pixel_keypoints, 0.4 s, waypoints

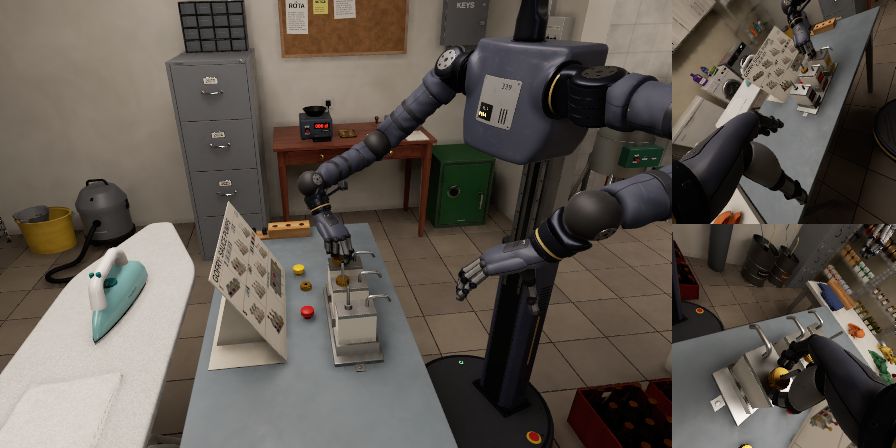R 8 93 1249, 3 89 46, 60 35 -72, 39, tips 14 20 124, 24 74 125, 6 74 125, -10 40 65, -22 39 59. L 288 131 778, 2 89 46, 86 22 -46, 96, tips 15 12 123, 21 -106 124, 4 -106 125, -13 -107 122, -28 -104 102. Base. Camera 807, -2 -89 -46

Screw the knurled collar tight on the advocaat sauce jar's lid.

R501491500497542497507553502t501505500i500495500m500495500r500501501l501500501 L671521500 B500500500
